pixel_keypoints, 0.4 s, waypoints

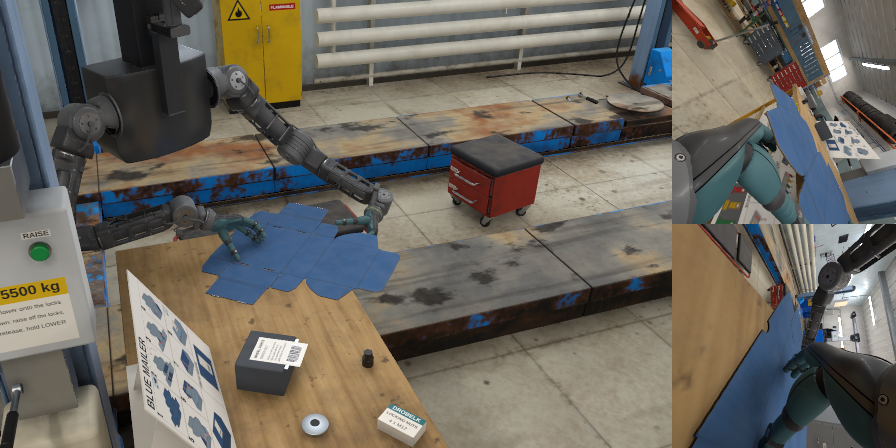R -259 70 1936, 64 76 7, 49 -47 73, 93, tips 16 -8 124, 21 101 126, 4 100 125, -12 101 122. L 38 33 2045, -86 25 -45, -50 -65 58, 96, tips 15 12 123, 21 -106 124, 4 -106 125, -13 -107 122. Base. Camera 1879, 1 -86 -51

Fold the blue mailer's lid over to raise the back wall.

R384492502400550505420528499t499509502i500494501m500497500r500501500 L536514496499496482518535484t500500500i500501500m500499500 B500500500
